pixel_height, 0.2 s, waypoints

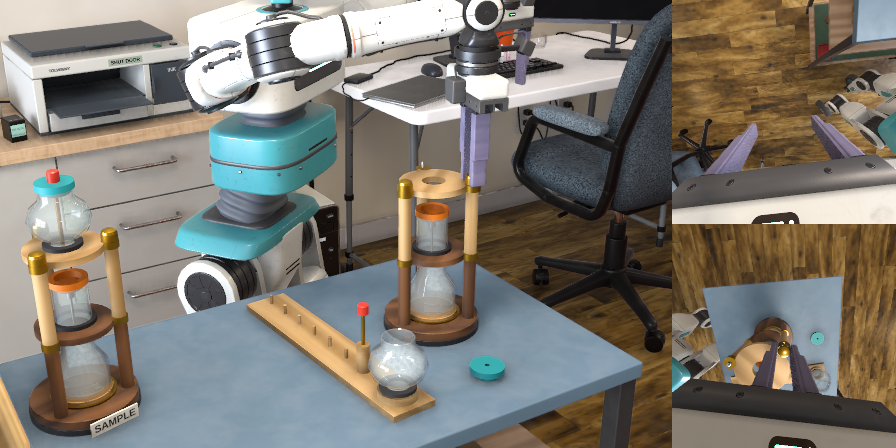R 204 506 1399, 0 100 0, 28 0 -96, 22. L 352 521 2034, 0 100 1, -85 0 -53, 100. Base. Camera 779, -1 39 92, 100 2 0

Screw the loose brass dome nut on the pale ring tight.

R472175272500550500478 L500081258 B500500500
